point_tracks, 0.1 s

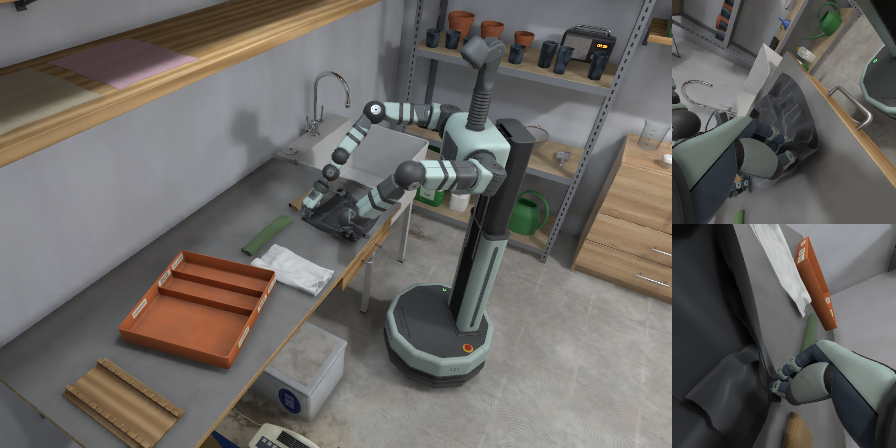R -110 -33 1917, -22 69 69, -63 45 -64, 0, tips 11 33 104, 16 44 106, 4 42 105, -11 38 102. L 42 43 1796, -20 69 70, -28 64 -71, 0, tips 15 -40 101, 18 -50 106, 4 -46 104, -10 -42 102. Base. Camera 2039, 3 -78 -62
0: (313.7, 193.4, 1.834)
1: (309.7, 213.8, 1.924)
2: (306.5, 215.9, 1.911)
3: (0.011, 0.033, 0.104)
4: (0.016, 0.044, 0.106)
5: (0.004, 0.042, 0.105)
6: (-0.011, 0.038, 0.102)
10: (353.0, 212.1, 1.713)
11: (345.3, 235.9, 1.789)
12: (346.7, 232.5, 1.803)
13: (0.015, -0.040, 0.101)
14: (0.018, -0.050, 0.106)
15: (0.004, -0.046, 0.104)
16: (-0.010, -0.042, 0.102)
base: (0.000, 0.000, 0.000)

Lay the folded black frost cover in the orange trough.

0: (313.8, 193.2, 1.835)
1: (309.9, 213.6, 1.924)
2: (306.6, 215.7, 1.912)
3: (0.014, 0.045, 0.100)
4: (0.017, 0.035, 0.102)
5: (0.004, 0.038, 0.103)
6: (-0.011, 0.040, 0.102)
10: (353.0, 212.2, 1.712)
11: (345.3, 236.0, 1.789)
12: (346.7, 232.5, 1.803)
13: (0.017, -0.064, 0.086)
14: (0.016, -0.027, 0.095)
15: (0.004, -0.038, 0.099)
